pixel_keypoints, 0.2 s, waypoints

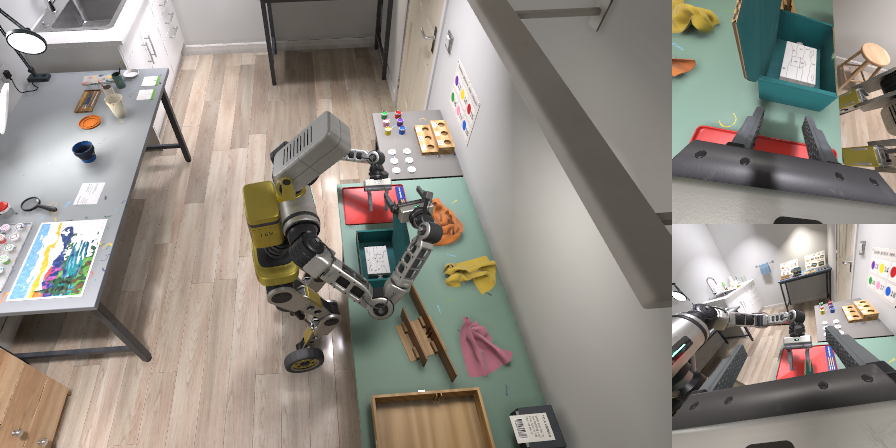R 229 -105 1434, -28 -63 73, 96 -20 20, 110. L 179 -66 1753, 6 100 5, -100 6 -4, 54. Base. Camera 1458, -1 -61 -79

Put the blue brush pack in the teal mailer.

R580485500 L547423518540466518556464518 B500500500
